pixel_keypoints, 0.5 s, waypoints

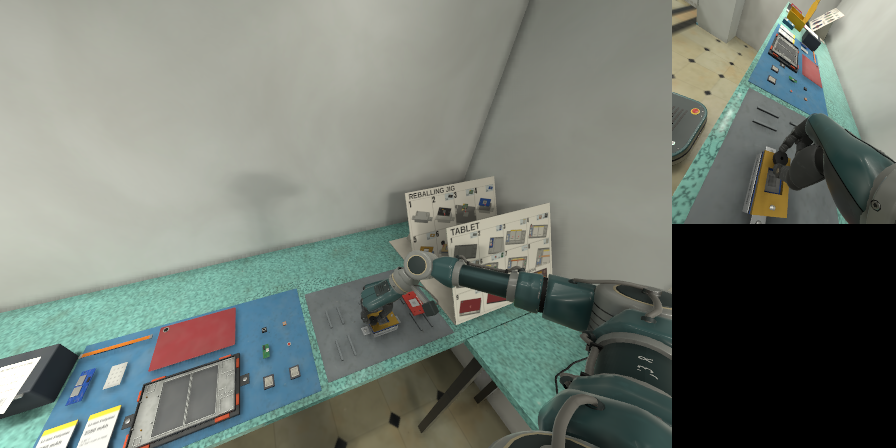R 106 273 637, -1 81 58, -99 5 -9, 9, tips 13 30 124, 16 62 125, 7 45 63, -10 43 56, -22 42 51. Base. Camera 652, 0 -80 -60

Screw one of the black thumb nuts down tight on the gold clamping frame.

R541602497539642494532640505t509538482i506467483m500500500r500499500l501499501 B500500500
